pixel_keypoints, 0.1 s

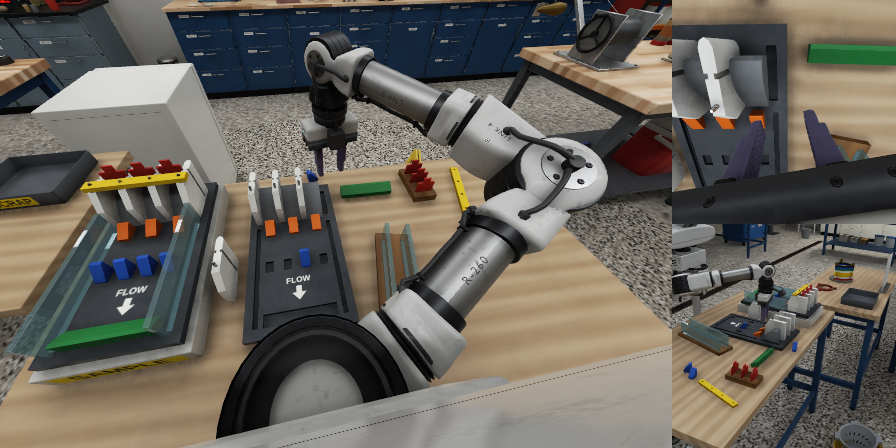R -14 -138 551, -1 62 78, 92 -30 24, 42. Base. Head -10 52. Camera 508, 0 -62 -78

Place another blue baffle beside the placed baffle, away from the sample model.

R524347490510426484529412498 B500500500
